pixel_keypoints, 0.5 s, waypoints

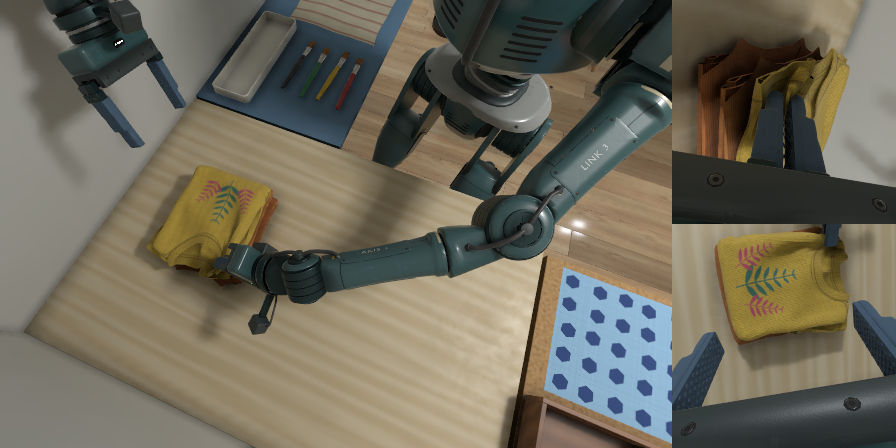R -276 -162 519, 26 68 68, -27 73 -63, 101. L -210 76 633, -79 -2 62, -53 -48 -70, 4. Base. Camera 684, 1 -38 -93

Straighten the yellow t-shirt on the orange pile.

R264218500343312500296375500 L424566502379553505386559499 B500500500
